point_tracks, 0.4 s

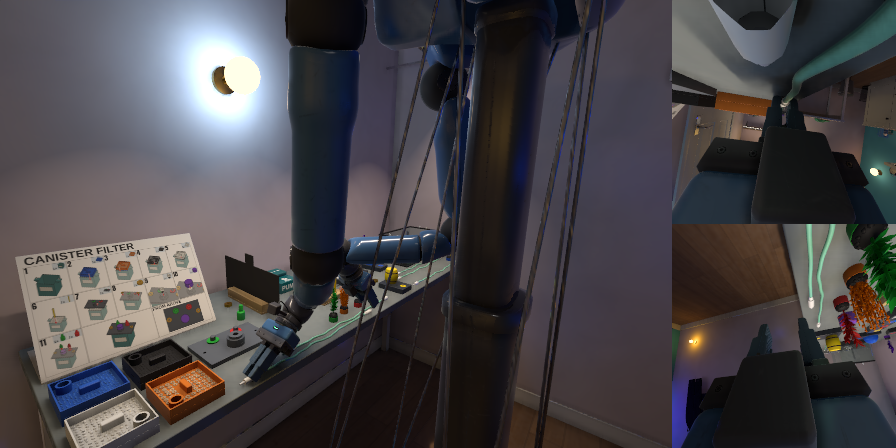R 101 238 1013, 41 73 55, -69 -15 71, 40. L -194 347 754, -53 69 -50, 77 13 -63, 11. Base. Camera 1294, 3 -98 -17
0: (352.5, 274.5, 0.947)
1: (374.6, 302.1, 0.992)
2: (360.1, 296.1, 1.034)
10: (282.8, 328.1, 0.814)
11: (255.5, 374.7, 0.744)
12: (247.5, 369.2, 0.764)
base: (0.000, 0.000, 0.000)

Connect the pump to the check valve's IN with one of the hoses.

0: (351.4, 274.1, 0.945)
1: (373.4, 301.7, 0.990)
2: (358.9, 295.8, 1.033)
10: (280.7, 325.8, 0.808)
11: (251.9, 371.8, 0.742)
12: (246.6, 368.2, 0.755)
